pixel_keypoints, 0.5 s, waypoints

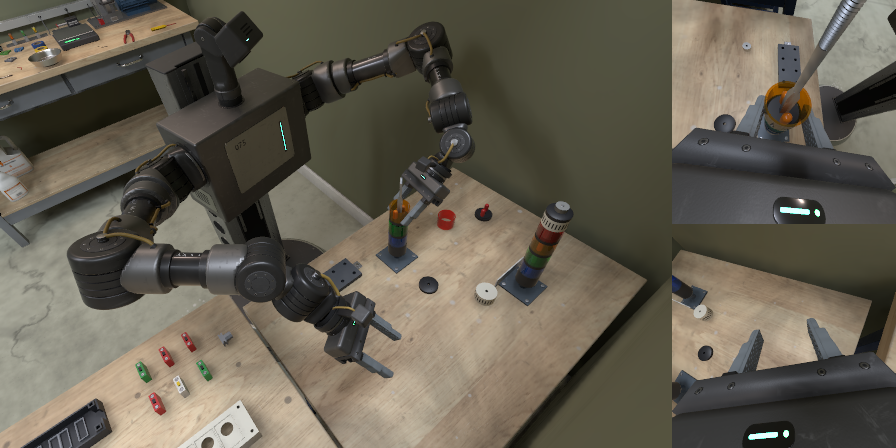R 97 234 694, 75 58 31, -30 72 -62, 62. L 158 -25 946, -59 75 31, -46 -63 63, 49. Base. Camera 862, -8 -67 -73

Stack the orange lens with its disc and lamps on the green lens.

R503641500 L594430507556475504569498509 B500500500
